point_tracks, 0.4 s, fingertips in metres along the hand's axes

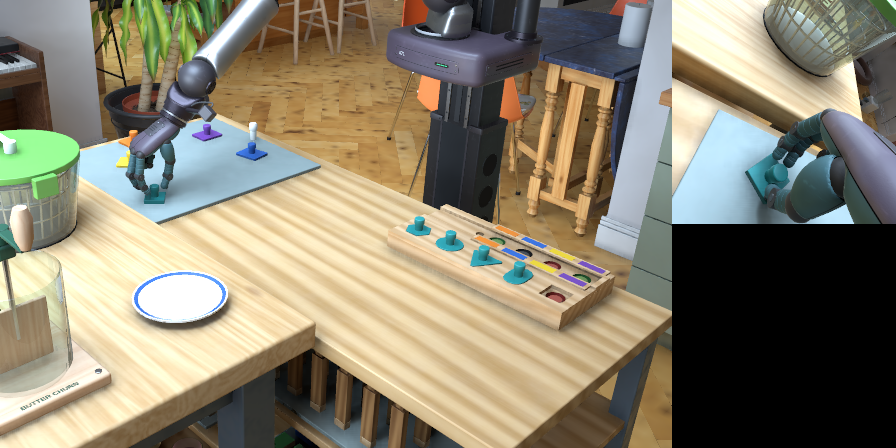R -377 -81 1670, -4 89 46, -82 24 -52, 26, tips 15 26 124, 24 67 125, 7 67 125, -10 40 66, -22 39 60. Base. Camera 751, 4 -89 -46
0: (149.6, 129.8, 1.614)
1: (163.8, 181.7, 1.682)
2: (143.0, 186.4, 1.658)
3 thumb: (0.015, 0.026, 0.124)
4 index: (0.024, 0.067, 0.125)
5 middle: (0.007, 0.067, 0.125)
6 ring: (-0.010, 0.040, 0.066)
7 little: (-0.022, 0.039, 0.060)
base: (0.000, 0.000, 0.000)

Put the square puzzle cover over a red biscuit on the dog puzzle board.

0: (150.0, 133.8, 1.618)
1: (161.1, 186.1, 1.683)
2: (146.5, 189.4, 1.666)
3 thumb: (0.015, 0.032, 0.124)
4 index: (0.024, 0.059, 0.125)
5 middle: (0.007, 0.058, 0.125)
7 little: (-0.021, 0.039, 0.060)
